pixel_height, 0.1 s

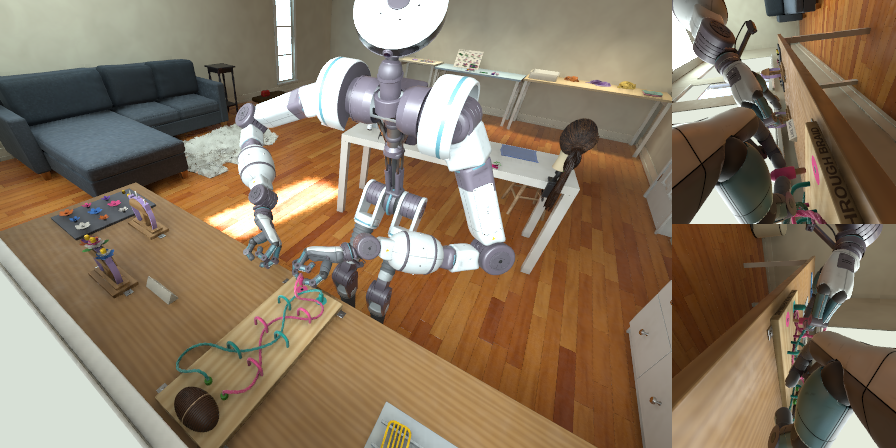R -243 754 784, -47 57 -67, 82 0 -58, 18, tips 24 31 133, 25 85 135, 9 54 93. L -80 746 702, -57 42 -71, 82 17 -55, 2, tips 24 -41 133, 27 -72 136, 9 -55 79. Base. Camera 813, 3 59 81, 100 -5 0

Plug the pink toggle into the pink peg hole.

R254263060500500500501t500500500i500500500m500500500 L299282059498499496498t502483492i503516491m500499501 B500500500
